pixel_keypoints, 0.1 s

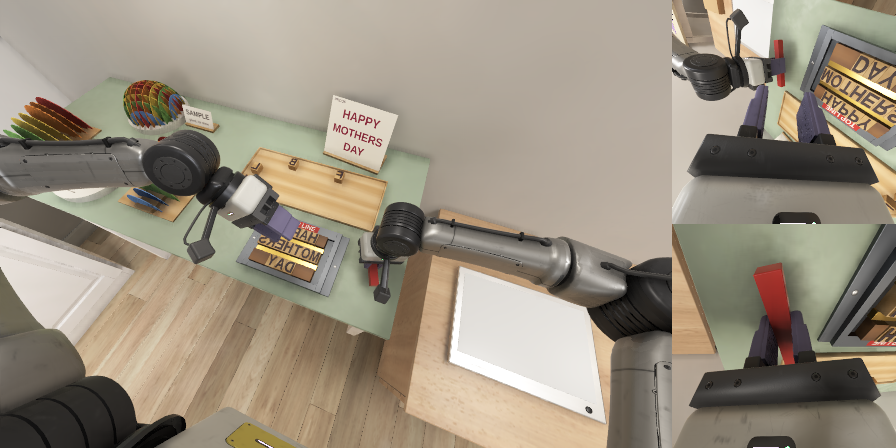R 89 87 546, -14 45 88, -99 -5 -13, 19. L -95 10 400, 66 55 51, -66 12 74, 36. Camera 562, 0 -47 -88

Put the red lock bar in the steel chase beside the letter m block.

R558520460538548467527545463 L385443501
